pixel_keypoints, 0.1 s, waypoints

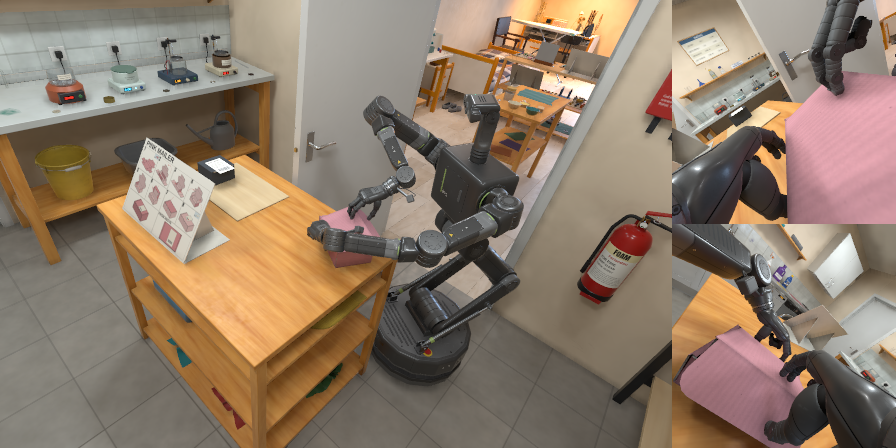R 94 -29 1454, -40 74 53, -86 -12 -49, 64, tips 15 7 124, 24 86 126, 7 86 125, -10 41 66, -21 39 60. L -52 58 1432, -11 50 86, 39 82 -42, 60, tips 15 -9 125, 24 -84 125, 6 -84 125, -10 -40 66, -21 -39 60. Base. Camera 1807, 11 -79 -60

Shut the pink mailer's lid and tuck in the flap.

R539455511528494502513487503t500500500i500501500m500500500r500500499l500500499 L489498502489534503482511500t500500500i500500500m500501500r500500500l500500499 B500500500
